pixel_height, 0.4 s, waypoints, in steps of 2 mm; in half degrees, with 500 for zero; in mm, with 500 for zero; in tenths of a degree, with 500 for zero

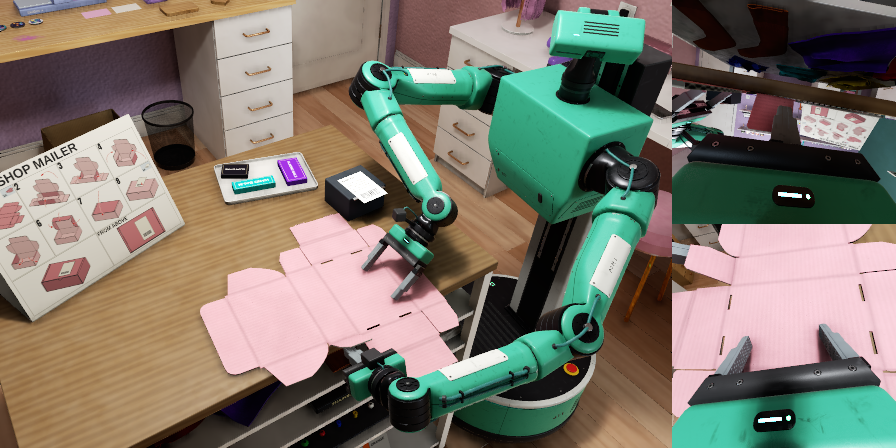R 137 985 981, -60 68 -42, -57 0 82, 100. L 61 978 767, -45 37 81, -87 1 -49, 0. Base. Camera 1864, 2 64 77, 100 -3 0

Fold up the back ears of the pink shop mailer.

R380283432502500497500 L366331459496524499500
